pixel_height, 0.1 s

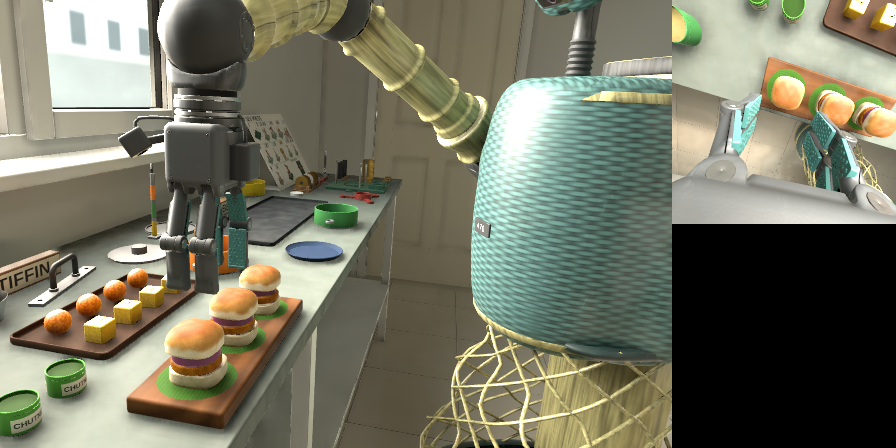R -125 174 490, 0 100 0, 20 0 98, 67. Camera 331, 1 24 97, 100 -5 0

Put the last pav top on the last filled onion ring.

R226236189500500500500
